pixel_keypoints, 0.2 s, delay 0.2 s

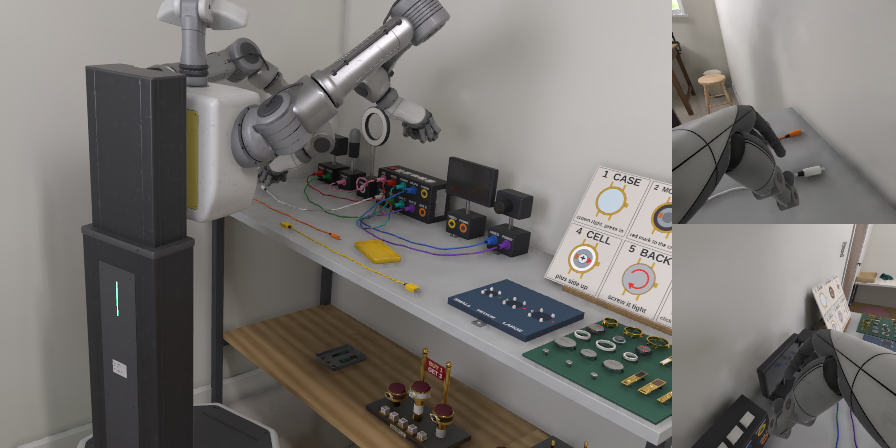R 238 -233 1987, 29 63 72, 82 23 -53, 17, tips 16 27 123, 17 74 124, 7 47 80, -11 43 72. L -208 -134 2279, -32 59 74, 88 -10 46, 11, tips 16 -31 122, 18 -70 124, 7 -47 80, -11 -43 71. Base. Camera 655, 6 -95 -32

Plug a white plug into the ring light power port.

R576323500577370501592374499t500500500i501500500m500500500r500500500 L442398503437435503428436503t500500500i500500500m500500500r500500500 B500500500
